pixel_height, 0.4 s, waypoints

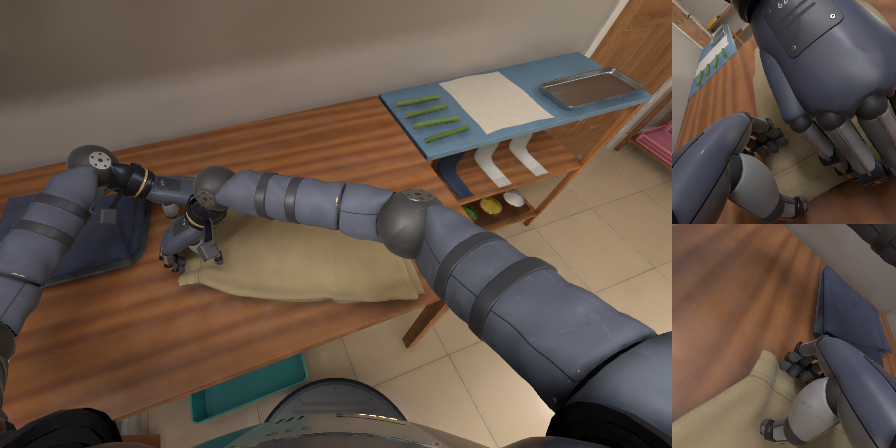R -287 558 288, 2 100 0, -98 2 -18, 61, tips 15 9 125, 21 86 125, 4 85 125, -12 86 122, -27 88 109. L -311 559 397, 5 100 1, -96 6 -26, 63, tips 15 -8 125, 21 -86 126, 4 -85 125, -12 -86 122, -27 -88 109. Base. Camera 577, 0 82 57, 100 0 0

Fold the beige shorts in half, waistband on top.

R199263015500500500501t500499499i500500500m500500500r500500500 L201221014500500500501t500501500i500500500m500500500r500499500l500500500
